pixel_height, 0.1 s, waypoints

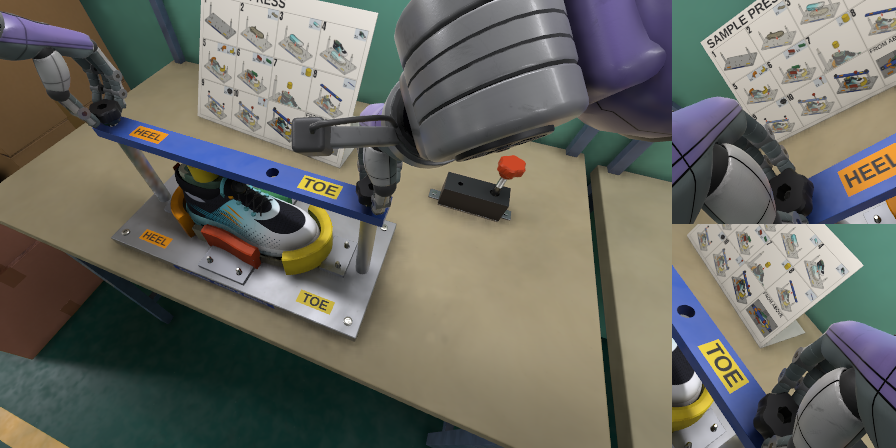R 45 270 243, 0 100 0, -6 0 100, 32, tips 13 24 124, 23 71 125, 5 70 125, -12 65 122. L -342 269 401, 0 100 0, -28 0 -96, 32, tips 15 -23 124, 22 -71 125, 3 -69 125, -12 -65 122. Base. Head 0 54. Camera 491, 0 81 58, 100 0 0

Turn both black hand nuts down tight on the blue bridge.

R374187221500582499486t507539483i497474491m500488496r500500500 L102107222499558500485t503466488i499521493m501511496r500499500 B500500500 E502498
